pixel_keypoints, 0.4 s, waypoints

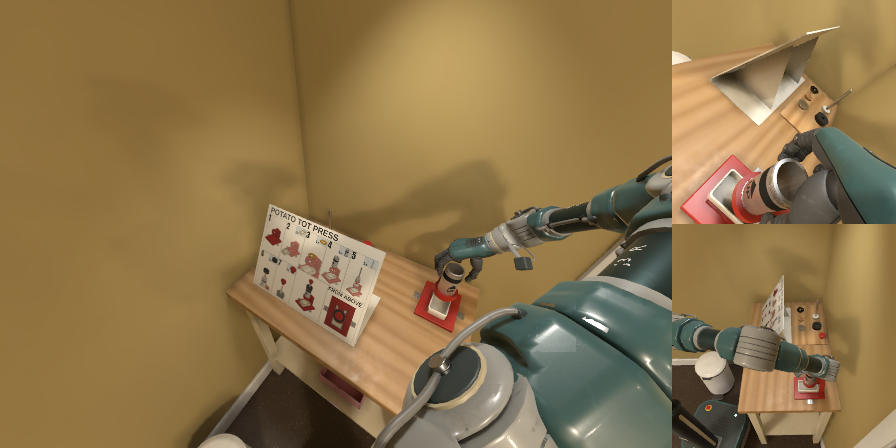R 343 146 677, 0 78 62, -92 -24 30, 57, tips 15 11 124, 23 83 125, 6 83 125, -10 40 66, -22 40 59. Base. Camera 714, 0 -77 -64

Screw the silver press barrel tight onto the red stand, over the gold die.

R631527503628577505604567499t500508500i500492500m500492500r500500500l500500500 B500500500
